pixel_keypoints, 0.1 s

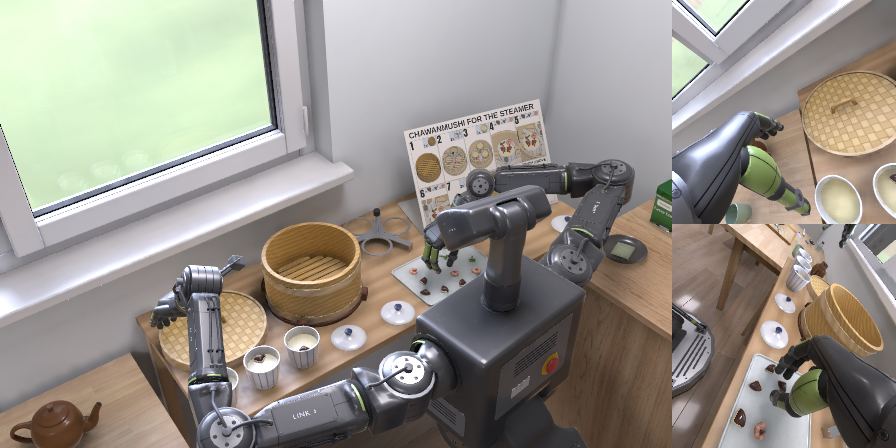R 263 99 1819, 5 80 59, -90 29 -32, 22, tips 15 28 125, 24 65 126, 6 65 126, -10 40 66, -22 39 59. L -303 219 1523, 5 80 60, 75 36 -55, 96, tips 15 12 123, 21 -106 124, 4 -106 125, -13 -107 122, -28 -104 102. Base. Camera 1263, -5 -80 -60

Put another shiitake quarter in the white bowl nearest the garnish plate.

R607516509613568510597578508t500500500i500501500m500500500r500500499l500500499 L343592500371676500335639500 B500500500
